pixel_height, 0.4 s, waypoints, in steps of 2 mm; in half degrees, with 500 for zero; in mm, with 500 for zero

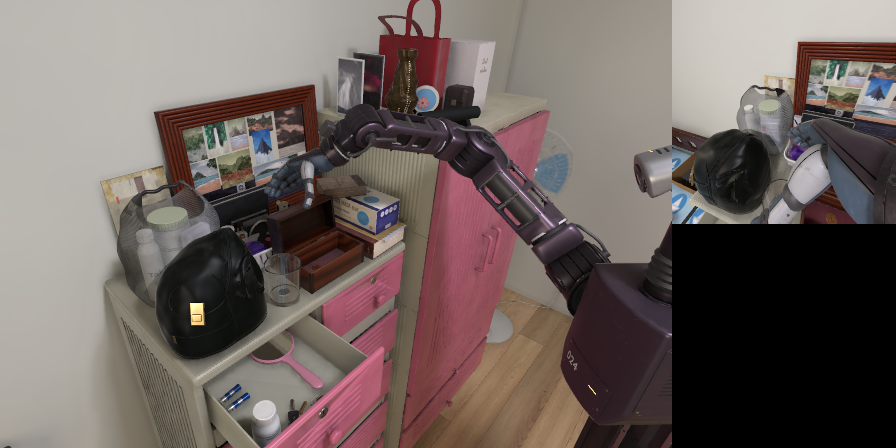R -92 341 712, -39 78 -49, -72 7 69, 81, tips 13 -17 99, 18 96 100, 3 96 102, -11 97 99, -24 94 81. Camera 1688, 1 49 87, 100 -1 0

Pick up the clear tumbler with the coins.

R289241624t500499500i500500500m500500500r500500499l500500500
